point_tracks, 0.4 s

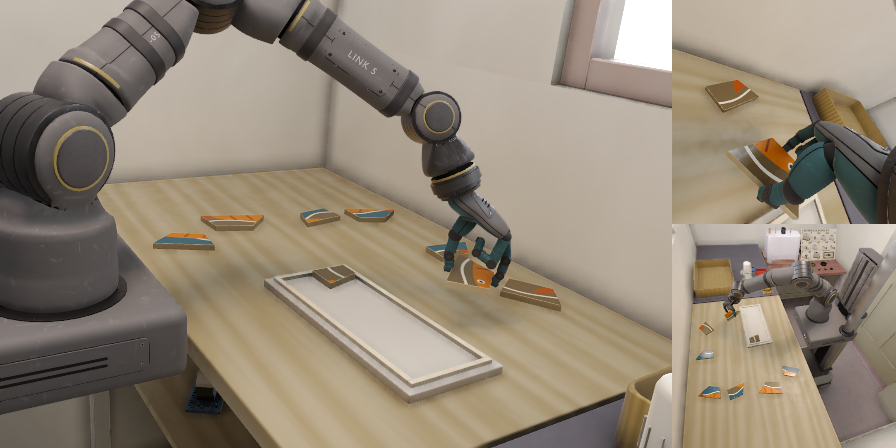R 184 64 953, -20 91 37, 93 30 -22, 34, tips 13 8 105, 13 71 105, 5 38 53. Base. Camera 431, 8 -94 -33
0: (497.4, 188.2, 0.908)
1: (452.5, 264.4, 0.959)
2: (491.4, 276.9, 0.947)
3: (0.013, 0.008, 0.105)
4: (0.013, 0.071, 0.105)
5: (0.005, 0.038, 0.053)
base: (0.000, 0.000, 0.000)

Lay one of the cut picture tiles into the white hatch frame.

0: (461.8, 186.6, 0.886)
1: (427.8, 249.4, 0.971)
2: (442.5, 267.8, 0.945)
3: (0.014, 0.022, 0.104)
4: (0.014, 0.056, 0.104)
5: (0.005, 0.037, 0.053)
